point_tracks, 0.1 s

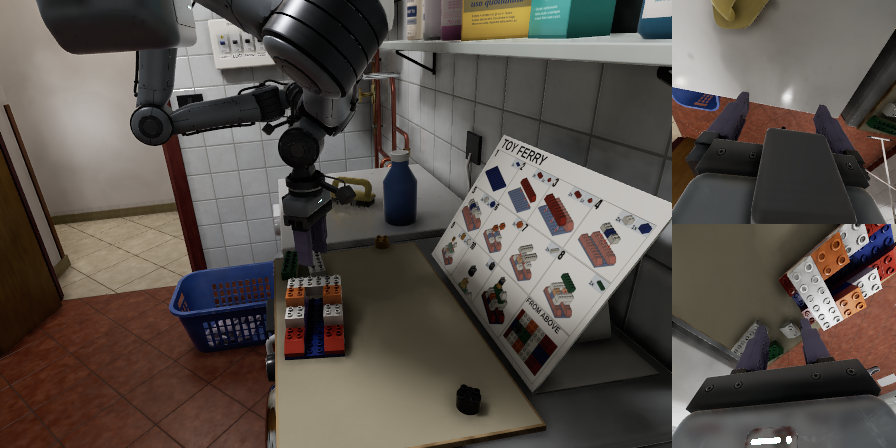R -44 54 806, 7 91 41, -44 40 -81, 45. L -86 -144 1178, 7 91 40, 17 39 -91, 94. Base. Camera 474, -7 -91 -40
0: (305.8, 192.2, 0.757)
1: (319.8, 243.9, 0.832)
2: (303.3, 259.3, 0.779)
10: (299.7, 128.0, 1.129)
11: (306.5, 177.2, 1.126)
12: (302.1, 165.8, 1.229)
base: (0.000, 0.000, 0.000)

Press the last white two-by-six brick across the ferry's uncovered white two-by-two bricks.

0: (305.8, 189.9, 0.798)
1: (322.9, 240.7, 0.867)
2: (299.3, 252.7, 0.825)
10: (299.7, 128.1, 1.129)
11: (306.4, 177.2, 1.126)
12: (302.1, 165.9, 1.229)
